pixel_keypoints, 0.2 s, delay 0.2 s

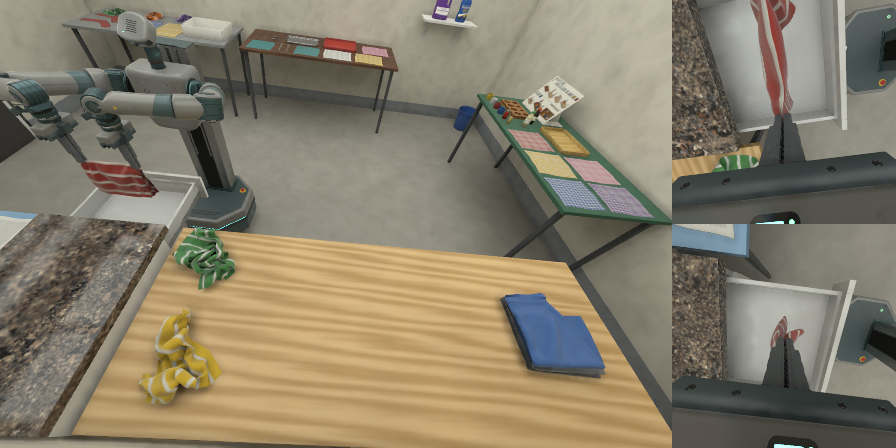R -1049 -268 1018, -11 65 75, 6 -75 66, 3. L -832 -244 1029, -10 65 75, 6 -75 66, 3. Base. Camera 1752, 11 -63 -77

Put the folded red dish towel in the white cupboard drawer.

R221381494237426483244418493 L282391498297430488296432495 B500500500
